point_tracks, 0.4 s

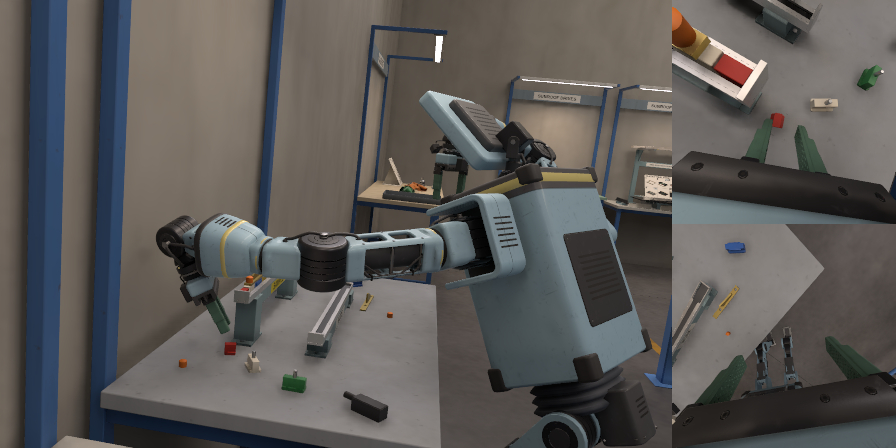R 336 -86 1788, -10 98 16, 70 -5 71, 110. L -238 211 1263, 39 89 22, 15 18 -97, 32. Base. Camera 501, 10 -98 -16
0: (452.3, 154.0, 1.769)
1: (434.5, 194.4, 1.742)
2: (459.2, 193.9, 1.834)
10: (197.5, 273.2, 1.236)
11: (222.2, 327.1, 1.237)
12: (223.0, 318.7, 1.288)
base: (0.000, 0.000, 0.000)

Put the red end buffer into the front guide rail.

0: (452.5, 154.0, 1.768)
1: (434.7, 194.4, 1.741)
2: (459.4, 193.9, 1.834)
10: (195.6, 276.0, 1.245)
11: (221.2, 329.0, 1.247)
12: (221.9, 320.6, 1.298)
